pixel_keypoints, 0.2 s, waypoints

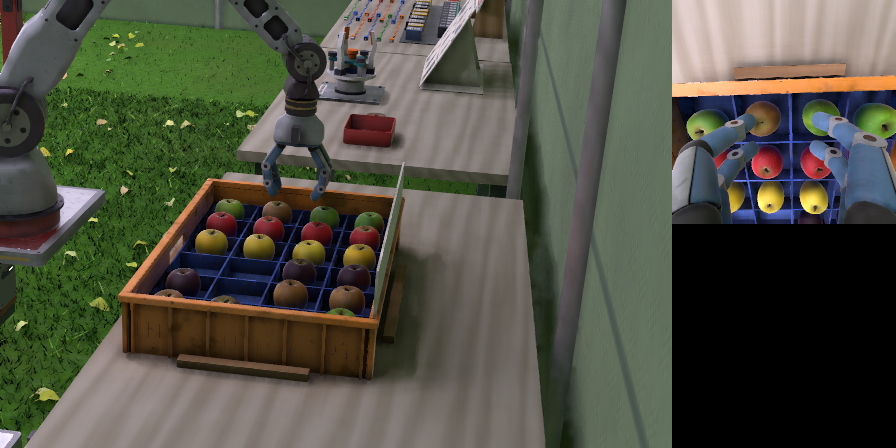R -76 -68 2084, -7 93 36, 99 11 -10, 62, tips 19 -39 146, 18 39 146, -18 39 146, -18 -39 147. Base. Camera 797, 6 -93 -35

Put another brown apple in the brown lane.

R445354502421442502465448501t500500500i500501500m500501500r500500500
